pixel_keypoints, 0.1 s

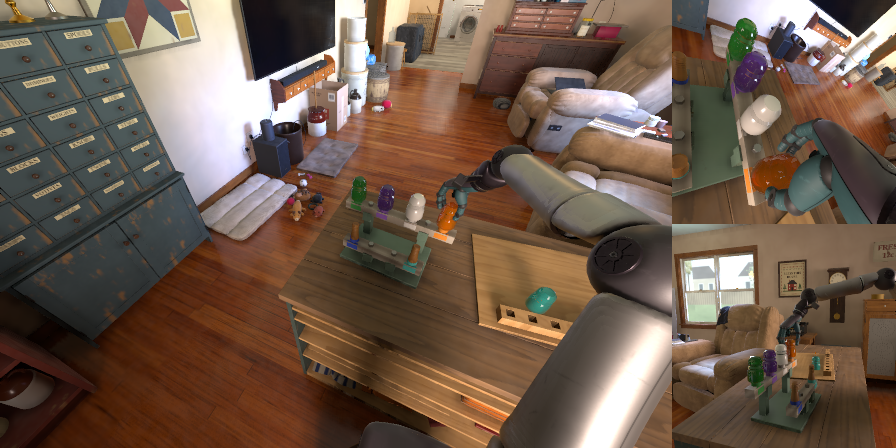R 336 -40 781, 3 76 65, -31 -61 72, 48, tips 15 15 124, 23 78 125, 6 78 125, -10 40 65, -21 39 59. Base. Camera 736, 0 -73 -69

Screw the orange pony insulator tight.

R624424497622483512603472487t499500500i500495500m500496500r500501501l500501500 B500500500
